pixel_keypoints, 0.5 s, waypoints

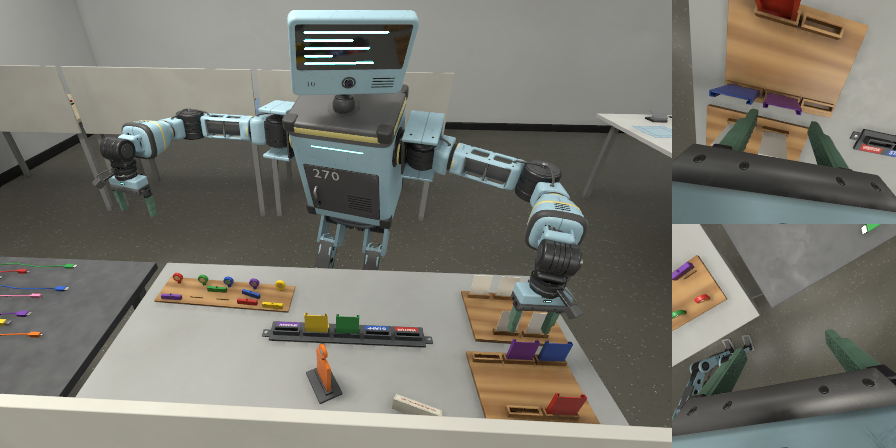R -654 -48 1187, -1 84 55, -95 -19 27, 110. L 468 251 871, -2 86 51, -100 -4 3, 70. Base. Camera 816, 1 -83 -55

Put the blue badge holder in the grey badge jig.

R292428500 L745612487706664494744666494 B500500500
